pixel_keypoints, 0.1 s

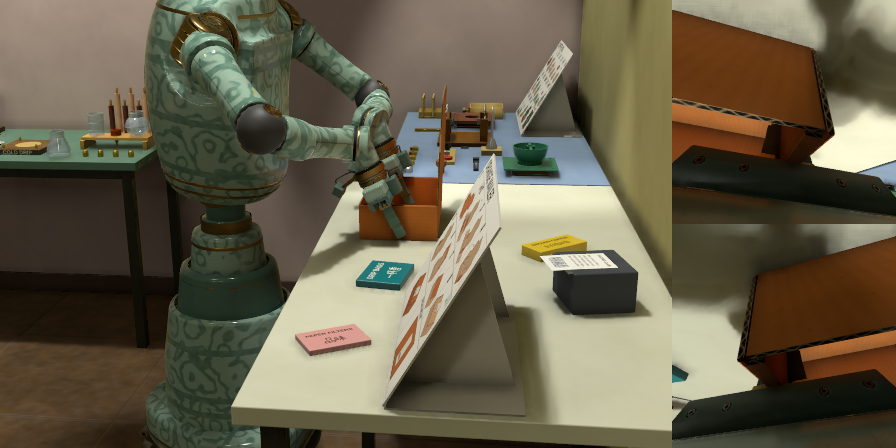R 136 14 1948, 46 87 19, 15 -29 94, 9. L 175 -57 2180, 45 87 20, 15 -30 94, 10. Base. Camera 610, -2 -96 -29

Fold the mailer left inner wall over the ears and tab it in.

R537436501563510502564506498 L546392500570454501568461498 B500500500
